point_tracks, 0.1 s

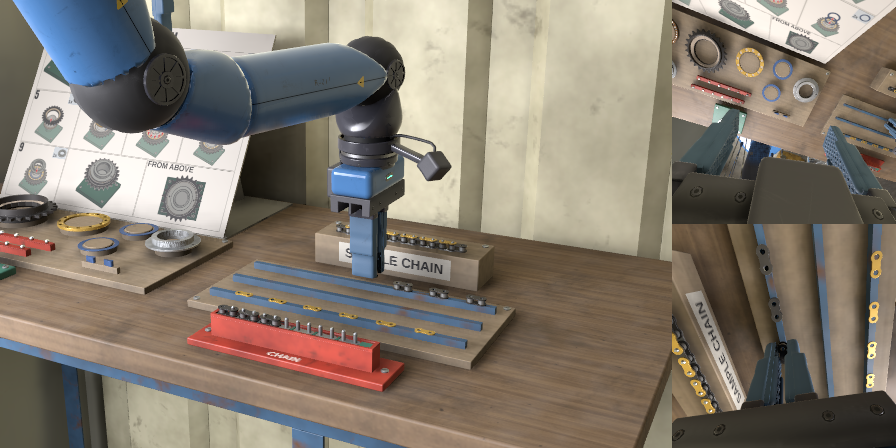R 38 46 1073, 1 95 32, -46 28 -84, 10. L -265 -250 1165, 0 95 31, 95 10 -28, 94. Base. Camera 420, 0 -95 -31
0: (367.9, 162.4, 1.035)
1: (372.8, 258.6, 1.085)
2: (361.7, 266.7, 1.060)
10: (118.0, -75.5, 1.127)
11: (165.5, 26.1, 1.148)
12: (85.1, 23.0, 1.181)
base: (0.000, 0.000, 0.000)

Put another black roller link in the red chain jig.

0: (358.5, 157.7, 1.010)
1: (363.1, 256.9, 1.058)
2: (353.0, 264.1, 1.036)
10: (117.7, -75.6, 1.127)
11: (165.3, 26.0, 1.148)
12: (84.9, 22.9, 1.181)
